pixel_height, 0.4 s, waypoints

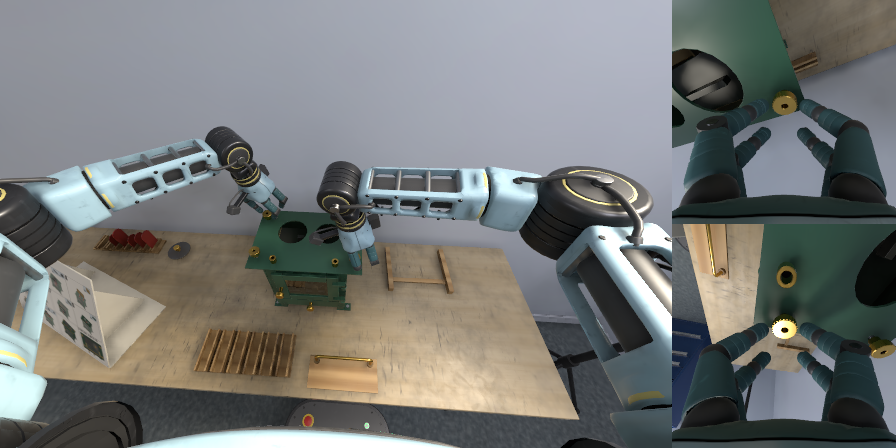R 63 478 308, 25 97 6, -21 0 98, 31, tips 19 -23 131, 19 24 131, -19 23 131, -19 -24 131. L -180 478 459, 12 97 23, -89 0 45, 31, tips 18 24 131, 19 -24 131, -19 -23 131, -19 24 131. Base. Camera 782, 0 77 64, 100 0 0

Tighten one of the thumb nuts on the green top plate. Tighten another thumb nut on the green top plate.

R358250301500403499499t500500500i500500500m500500500r500500500 L265207301500402500501t500500500i500499500m500500500r500500500 B500500500
